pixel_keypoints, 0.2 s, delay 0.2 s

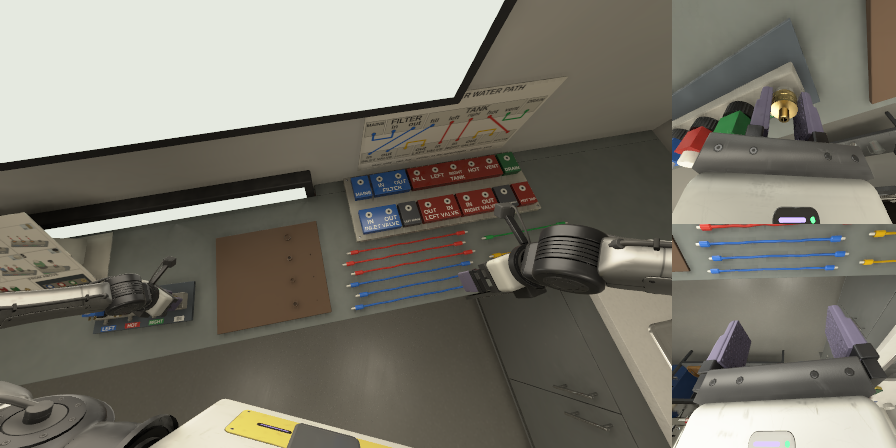R 307 98 505, -4 29 96, 94 -30 13, 94. L -485 223 740, 0 36 93, 86 47 -18, 29. Base. Head 12 69. Camera 838, 0 -36 -93

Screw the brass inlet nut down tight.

R699559500 L305606500334622497335602504 B500500500
